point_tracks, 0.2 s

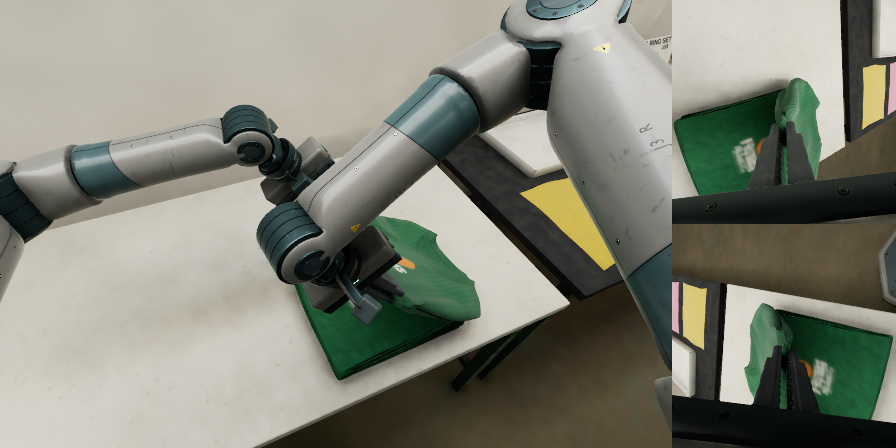R 95 115 557, 53 37 76, -75 63 22, 8. L 6 -37 691, 53 37 76, 74 -63 -22, 8. Base. Head 0 48. Camera 739, 0 -67 -75
0: (356.8, 273.3, 0.465)
1: (397.6, 286.2, 0.554)
2: (384.7, 295.8, 0.560)
10: (303.0, 178.5, 0.599)
11: (342.8, 201.1, 0.688)
12: (332.9, 209.6, 0.694)
base: (0.000, 0.000, 0.000)
head: (0.001, 0.838)

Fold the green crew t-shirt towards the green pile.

0: (342.5, 286.4, 0.475)
1: (385.2, 296.4, 0.563)
2: (373.1, 305.6, 0.569)
10: (292.7, 190.1, 0.609)
11: (333.9, 210.3, 0.697)
12: (324.7, 218.4, 0.703)
